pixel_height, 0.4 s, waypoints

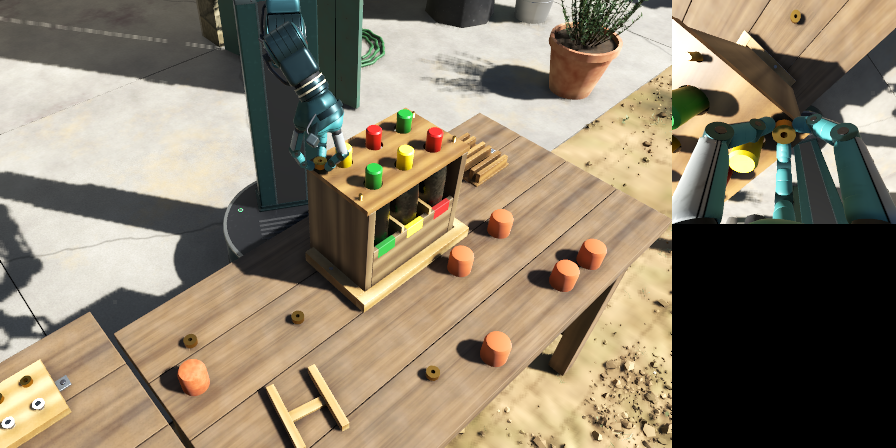R -33 743 897, 0 100 0, -81 0 59, 25, tips 0 -21 150, 18 10 151, -18 11 151. Base. Camera 1037, 0 72 70, 100 0 0

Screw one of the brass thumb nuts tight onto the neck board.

R319160294499475500482t500507498i488493495m512493495 B500500500
